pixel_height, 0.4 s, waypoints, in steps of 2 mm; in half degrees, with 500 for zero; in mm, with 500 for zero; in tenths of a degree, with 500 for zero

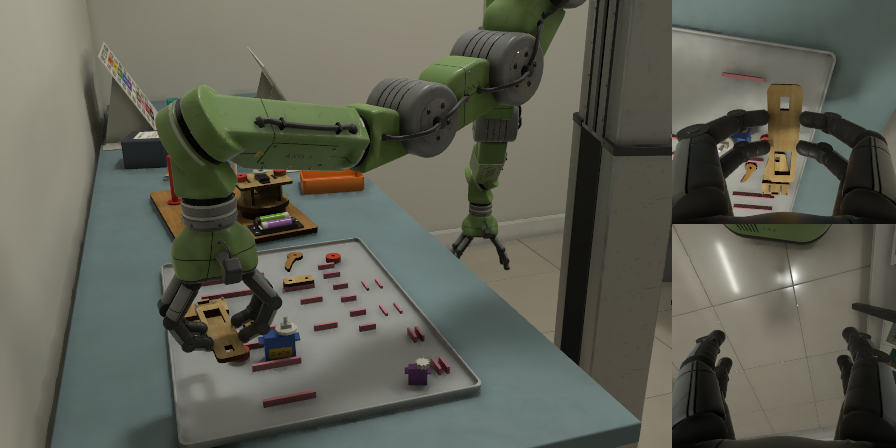R 362 794 1720, 0 100 0, -100 0 -6, 126, tips 18 -74 147, 18 74 147, -18 74 147, -18 -74 147. L -147 415 709, 0 100 0, -93 0 -37, 28, tips 18 22 130, 18 -22 130, -18 -22 129, -18 22 130. Base. Camera 1314, -1 36 93, 100 3 0

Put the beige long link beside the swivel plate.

R477263260500500500500t500500500i500500500m500500500r500500500 L219294476500501500486t500495497i500509496m500509496r500492496 B500500500
